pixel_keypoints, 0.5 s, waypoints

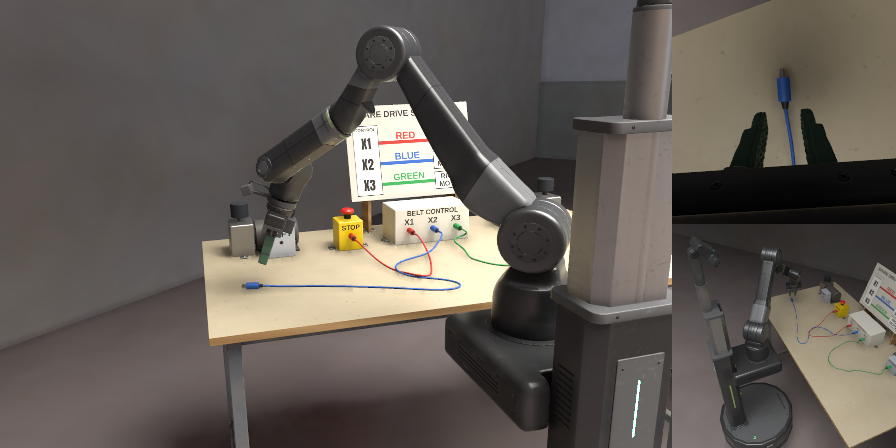R -172 78 1388, -31 92 25, 0 -26 97, 30. Base. Camera 509, -3 -97 -26

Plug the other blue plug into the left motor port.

R432521514417593514419582513 B500500500
